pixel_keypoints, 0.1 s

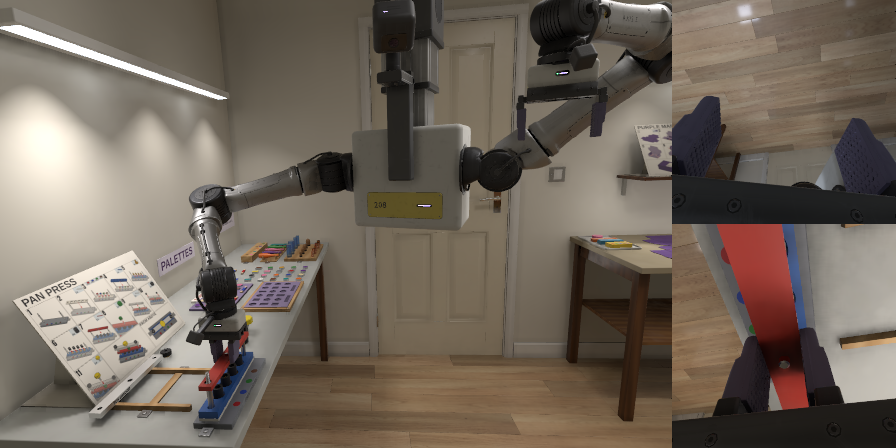R -258 306 875, 5 98 19, -99 3 10, 28. L 364 -152 613, 5 98 19, -90 -4 44, 94. Base. Camera 1333, -5 -98 -19

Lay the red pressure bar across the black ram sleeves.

R386633503399704505384703504 L723245500 B500500500
